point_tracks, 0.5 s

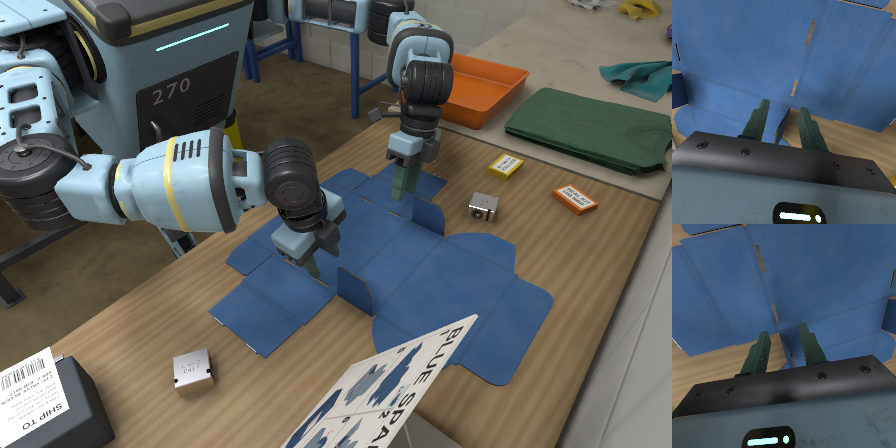R -21 61 711, 18 60 78, 62 -69 39, 40. L 134 -66 840, -11 84 53, 63 -35 69, 40. Base. Camera 595, -4 -74 -68
0: (305.5, 215.0, 0.617)
1: (310.9, 272.5, 0.699)
2: (333.4, 246.6, 0.723)
10: (415.8, 131.0, 0.777)
11: (410.7, 184.9, 0.861)
12: (394.9, 193.9, 0.819)
base: (0.000, 0.000, 0.000)

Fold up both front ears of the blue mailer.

0: (245.1, 208.8, 0.667)
1: (251.4, 266.9, 0.741)
2: (275.4, 244.6, 0.769)
10: (378.0, 118.4, 0.858)
11: (379.8, 165.7, 0.949)
12: (363.7, 175.6, 0.910)
